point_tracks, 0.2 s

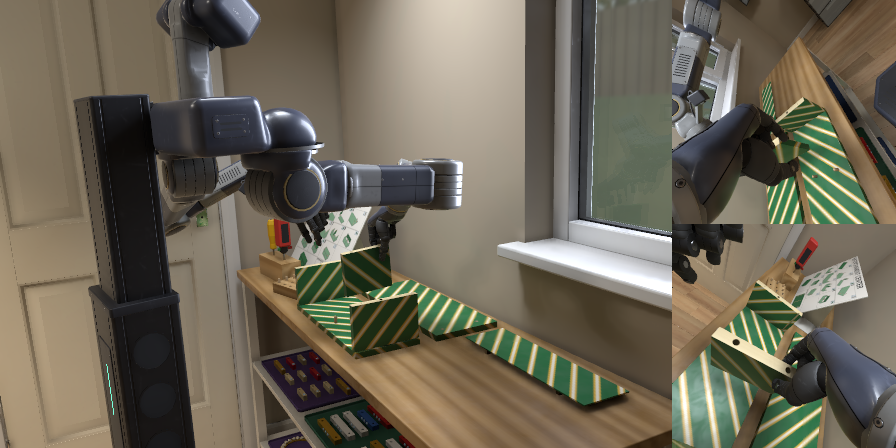R 109 77 1501, 0 99 16, -41 -15 90, 4, tips 15 32 124, 16 57 125, 6 45 63, -10 43 56, -22 41 51. L -56 38 1465, 31 90 29, -53 -9 84, 19, tips 15 -23 125, 15 -70 126, 7 -44 74, -10 -40 65, -22 -39 59. Base. Camera 1330, -6 -98 -20
0: (378.8, 206.5, 1.481)
1: (380.4, 254.5, 1.490)
2: (376.0, 252.6, 1.511)
3: (0.015, 0.032, 0.124)
4: (0.016, 0.057, 0.125)
5: (0.006, 0.045, 0.063)
6: (-0.010, 0.043, 0.056)
7: (-0.022, 0.041, 0.051)
10: (296.2, 193.8, 1.430)
11: (308.4, 237.6, 1.482)
12: (316.2, 239.3, 1.449)
13: (0.015, -0.023, 0.125)
14: (0.015, -0.070, 0.126)
15: (0.007, -0.044, 0.074)
16: (-0.010, -0.040, 0.065)
17: (-0.022, -0.039, 0.059)
base: (0.000, 0.000, 0.000)

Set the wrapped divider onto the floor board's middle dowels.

0: (365.2, 214.8, 1.512)
1: (366.0, 261.7, 1.522)
2: (362.6, 260.1, 1.540)
3: (0.020, 0.060, 0.113)
4: (0.022, 0.029, 0.112)
6: (-0.011, 0.042, 0.056)
10: (297.6, 200.5, 1.444)
11: (312.3, 242.4, 1.498)
12: (318.6, 245.0, 1.463)
15: (0.006, -0.044, 0.074)
16: (-0.010, -0.040, 0.066)
17: (-0.021, -0.039, 0.059)
